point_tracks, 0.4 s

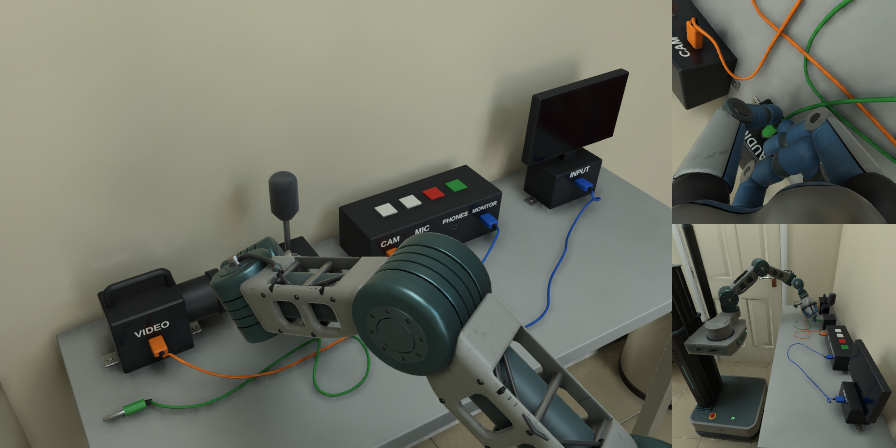R -41 124 1053, 19 25 95, -88 47 6, 0, tips 0 -16 158, -15 0 129, 0 3 152, 22 0 97. Base. Camera 785, -2 -80 -60
0: (288.7, 291.2, 0.939)
1: (314.4, 300.1, 1.053)
2: (303.1, 306.1, 1.054)
3: (0.000, -0.016, 0.158)
4: (-0.015, 0.000, 0.129)
5: (0.000, 0.003, 0.152)
6: (0.022, 0.000, 0.097)
base: (0.000, 0.000, 0.000)

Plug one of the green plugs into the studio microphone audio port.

0: (286.8, 287.0, 0.947)
1: (312.1, 295.9, 1.061)
2: (300.9, 301.9, 1.062)
3: (0.000, -0.003, 0.152)
4: (-0.018, 0.000, 0.127)
5: (0.000, -0.009, 0.144)
6: (0.023, 0.000, 0.098)
